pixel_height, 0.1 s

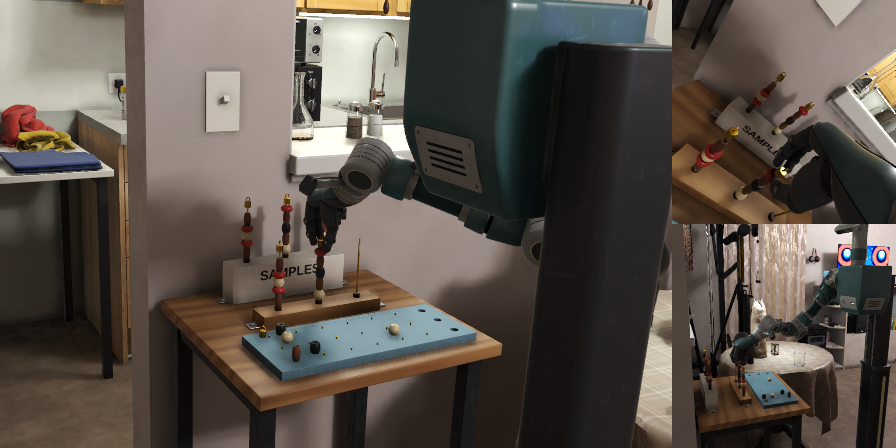R -5 425 1427, -1 97 23, -52 -20 83, 15, tips 15 32 124, 24 62 125, 6 62 125, -10 40 65, -22 39 57. Base. Camera 574, 1 26 96, 100 -5 0

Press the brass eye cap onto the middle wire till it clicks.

R321238153500500500499t500500500i500501500m500500500r500500500l500500501 B500500500
